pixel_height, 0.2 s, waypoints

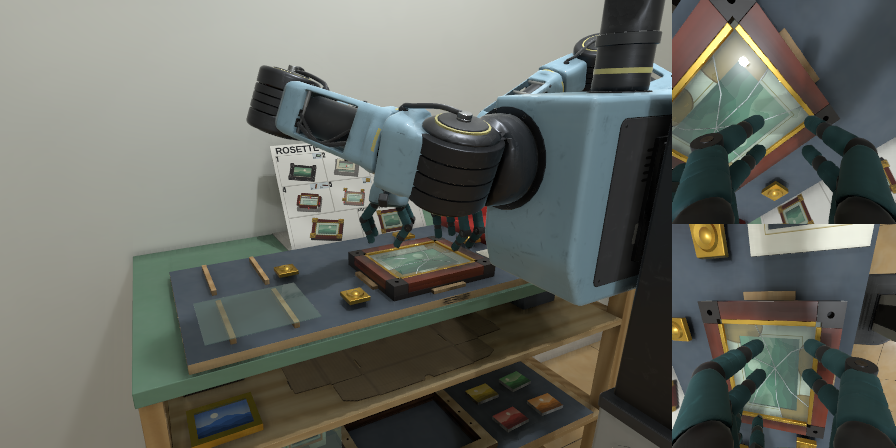R 250 318 874, -7 98 16, 41 18 -90, 41, tips 18 -29 132, 19 29 131, -19 28 131, -19 -28 131. L 104 319 893, -6 99 10, -95 -8 29, 41, tips 18 29 131, 19 -28 131, -19 -28 131, -19 28 131. Base. Camera 416, -1 31 95, 100 2 0

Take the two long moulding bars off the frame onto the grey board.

R448243097504500503499t500500500i500500500m500500500r500500501 L391231097485543488501t500500500i500500500m500499500r500500500 B500500500
